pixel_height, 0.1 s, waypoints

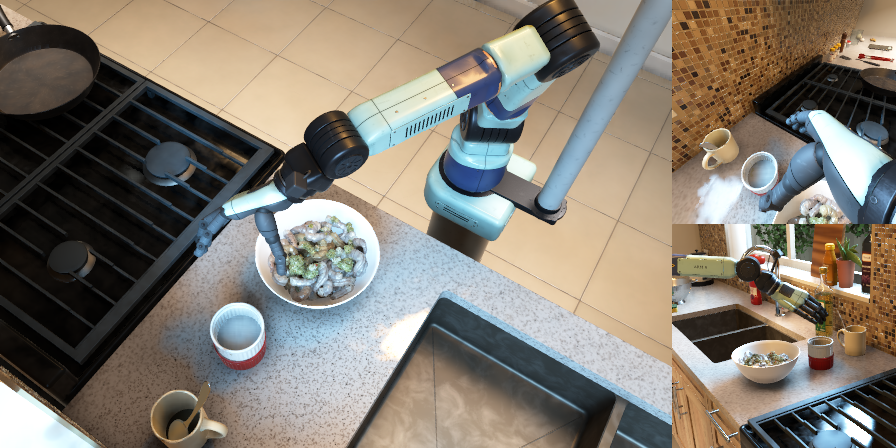R -131 834 456, -16 80 -58, -97 0 25, 96, tips 15 -19 120, 21 113 121, 3 113 122, -12 113 118, -28 110 98. Camera 1045, 2 85 53, 100 -2 0

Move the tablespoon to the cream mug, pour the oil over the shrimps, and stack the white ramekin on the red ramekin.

done
